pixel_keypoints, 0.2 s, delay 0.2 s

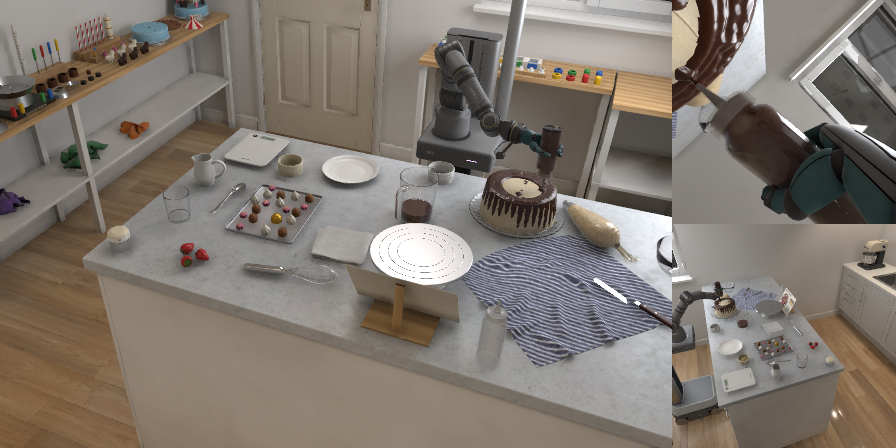R 640 -205 1923, 28 58 -76, 96 -15 24, 23, tips 13 22 103, 18 62 104, 4 54 103. Base. Camera 1162, 1 -82 -57

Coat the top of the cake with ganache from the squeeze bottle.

R693367497709397498718395496t501511499i500496501m500500501 B500500500
